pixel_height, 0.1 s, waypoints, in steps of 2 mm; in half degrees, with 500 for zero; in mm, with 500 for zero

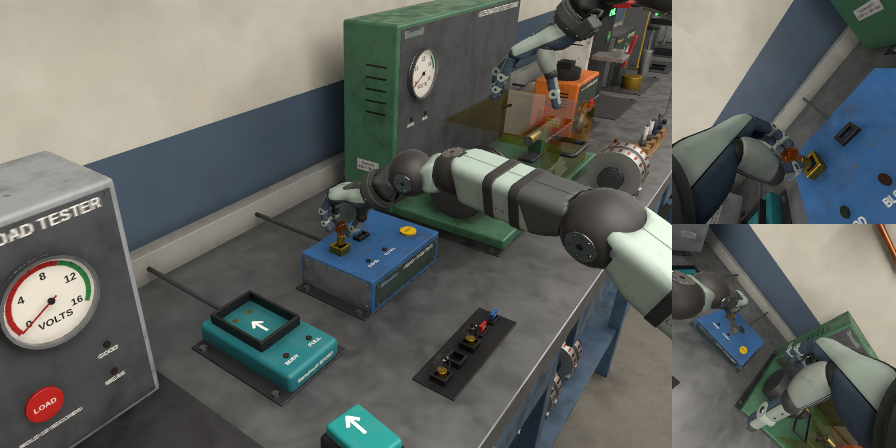R 290 246 860, 0 100 0, -78 0 63, 81, tips 13 -10 103, 18 89 104, 3 90 105, -11 90 102. L 3 474 870, -23 96 16, 75 28 -60, 19, tips 13 -23 104, 18 -55 105, 4 -55 105, -10 -49 102. Camera 1499, -1 48 88, 100 2 0

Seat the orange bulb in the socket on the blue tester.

R524097627500500500500 L341225512500501499486t501495499i500502499m500501499r500500500
